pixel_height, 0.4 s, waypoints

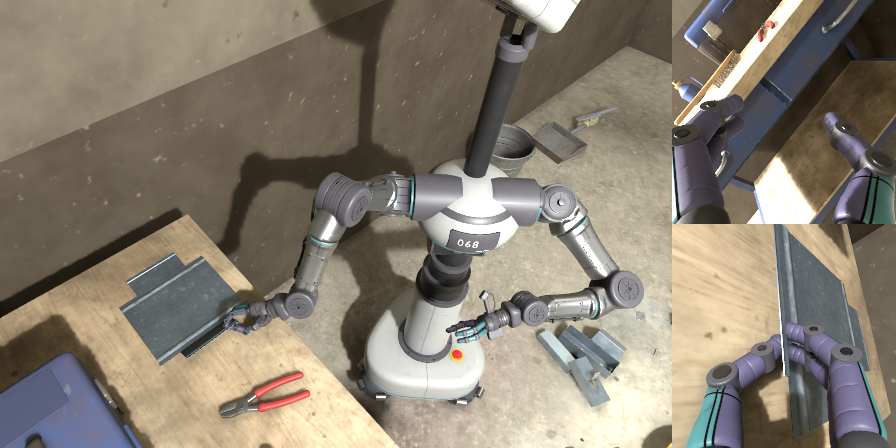R -216 917 500, -90 43 -11, -42 -77 48, 0, tips 0 -3 95, 8 5 96, -8 5 96. L 265 939 493, -95 13 -29, -10 74 66, 48, tips 0 30 97, 8 -29 97, -8 -29 97. Camera 945, 1 76 65, 100 -1 0

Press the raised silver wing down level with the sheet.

R253323027500503500500t500526477i500478485m500477485 L455332005500500500501t500500500i500499500m500499500
